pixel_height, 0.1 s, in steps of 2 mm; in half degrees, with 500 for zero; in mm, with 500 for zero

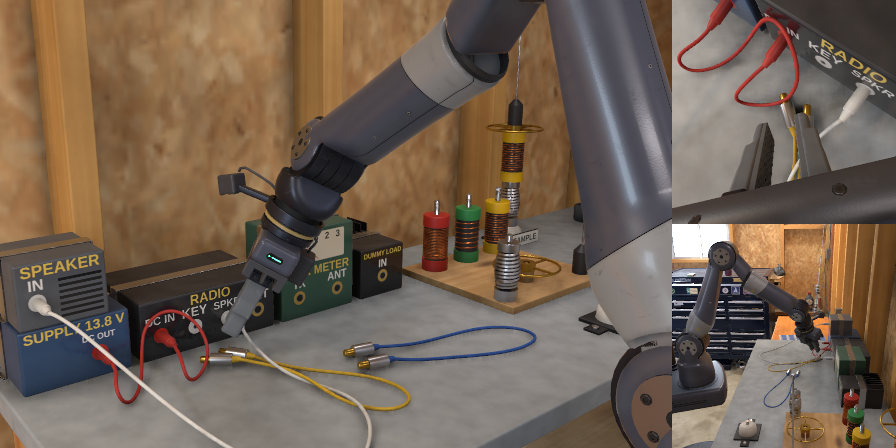R -117 336 817, -49 87 0, 0 0 100, 22. Camera 1256, 0 26 97, 100 0 0

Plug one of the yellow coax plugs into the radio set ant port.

R234320459500499500500
